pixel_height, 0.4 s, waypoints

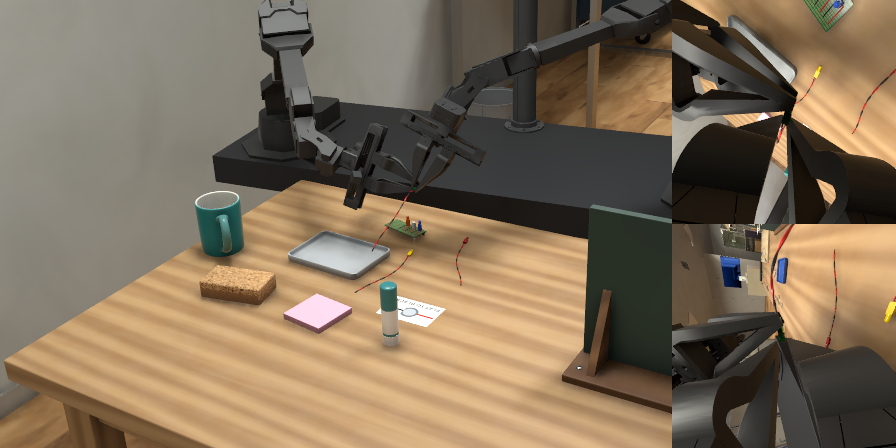R 84 677 1552, 88 28 -39, -37 91 -19, 9. L 88 664 1524, -55 77 -34, 82 41 -39, 6. Camera 791, -3 43 90, 100 7 0

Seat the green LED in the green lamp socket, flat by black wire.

R412184114500499499491 L416184127500500500494
